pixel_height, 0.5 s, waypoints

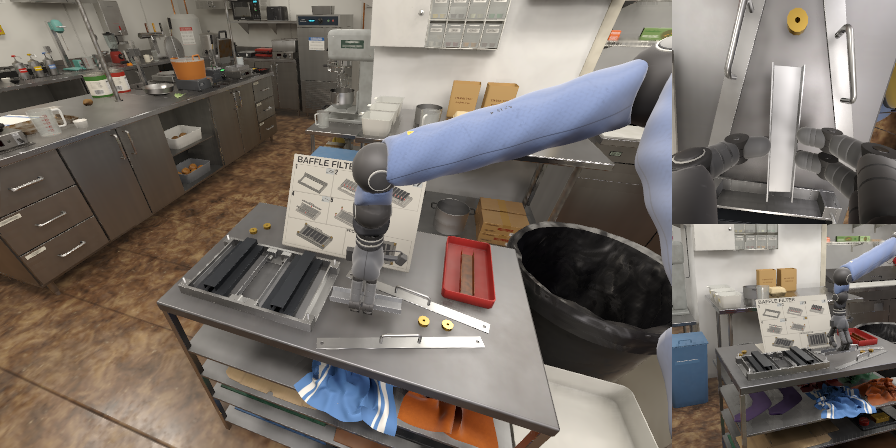R 71 584 495, 0 100 -1, -23 -1 -97, 28, tips 0 -27 159, 15 24 160, -15 24 160. Head -9 35. Camera 633, 0 58 81, 100 0 0

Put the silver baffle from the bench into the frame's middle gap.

R355284085499486500485t500506498i500495498m500495498
